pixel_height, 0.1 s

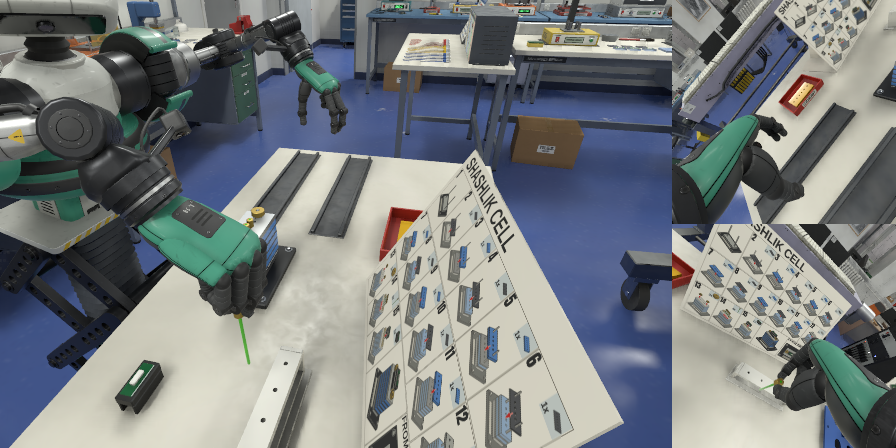R -107 313 320, 1 100 -1, 97 -1 -22, 1, tips 15 34 124, 16 56 126, 7 44 65, -10 41 58, -22 41 52. L -39 313 912, 0 100 0, -84 0 55, 77, tips 15 -1 124, 24 -93 125, 7 -93 126, -10 -40 66, -22 -39 59. Base. Camera 496, 0 54 84, 100 0 0

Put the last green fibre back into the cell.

R238266192500500501499t501508497i501491497m500500500r500500500l500500500 L319123182500500500501t500501500i500500500m500500500r500500499l500500500 B500500500
